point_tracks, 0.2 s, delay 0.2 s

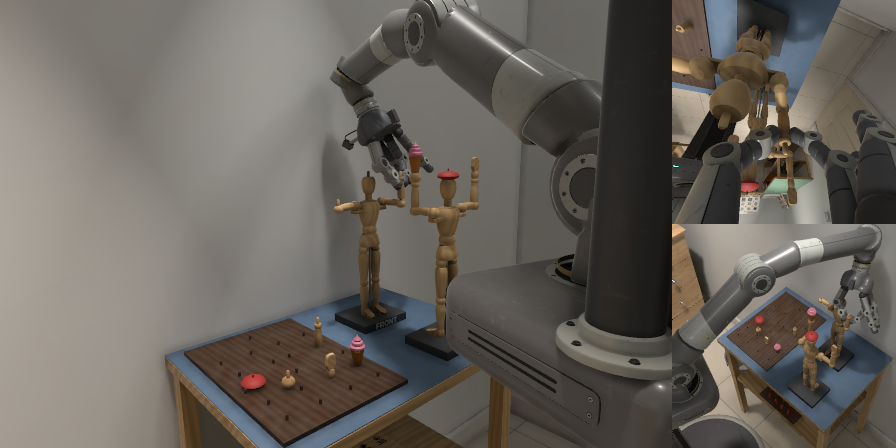R 152 -108 1092, 41 91 -4, 59 -24 77, 8, tips 0 -16 176, 30 98 176, 0 15 178, -30 107 171. Camera 454, -3 -98 -19
0: (377.2, 133.1, 1.096)
1: (395.2, 179.1, 1.081)
2: (400.8, 177.2, 1.102)
3: (0.000, -0.016, 0.176)
4: (0.030, 0.098, 0.176)
5: (0.000, 0.015, 0.178)
6: (-0.030, 0.107, 0.171)

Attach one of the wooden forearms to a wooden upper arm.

0: (377.4, 134.2, 1.096)
1: (396.1, 180.0, 1.084)
2: (400.1, 178.6, 1.100)
3: (0.000, -0.005, 0.172)
5: (0.000, -0.001, 0.170)
6: (-0.030, 0.108, 0.170)
